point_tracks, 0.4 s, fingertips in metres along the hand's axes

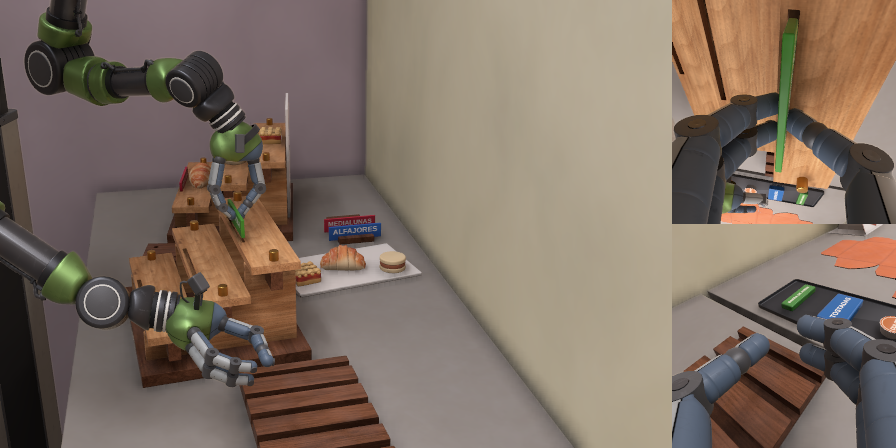R -111 191 1175, 78 45 -44, -59 30 -75, 21, tips 0 -20 145, 12 18 147, -12 19 147. L -173 -24 1502, -1 99 12, 96 -2 28, 0, tips 0 8 145, 12 -9 146, -12 -9 147. Base. Camera 753, 0 -93 -37
0: (191.3, 319.6, 1.227)
1: (263.4, 357.1, 1.190)
2: (243.6, 369.8, 1.159)
3 thumb: (0.000, -0.020, 0.145)
4 index: (0.012, 0.018, 0.147)
5 middle: (-0.012, 0.019, 0.147)
10: (235.2, 140.0, 1.488)
11: (241.0, 209.2, 1.505)
12: (229.6, 209.4, 1.499)
13 thumb: (0.000, 0.008, 0.145)
14 index: (0.012, -0.009, 0.146)
15 middle: (-0.012, -0.009, 0.147)
base: (0.000, 0.000, 0.000)

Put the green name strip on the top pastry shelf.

0: (191.4, 319.7, 1.227)
1: (263.5, 357.2, 1.190)
2: (243.9, 369.8, 1.160)
4 index: (0.012, 0.019, 0.146)
5 middle: (-0.012, 0.018, 0.147)
10: (235.5, 143.9, 1.493)
11: (241.2, 213.0, 1.507)
12: (229.8, 213.1, 1.501)
13 thumb: (0.000, -0.012, 0.134)
14 index: (0.012, 0.008, 0.138)
15 middle: (-0.012, 0.010, 0.137)
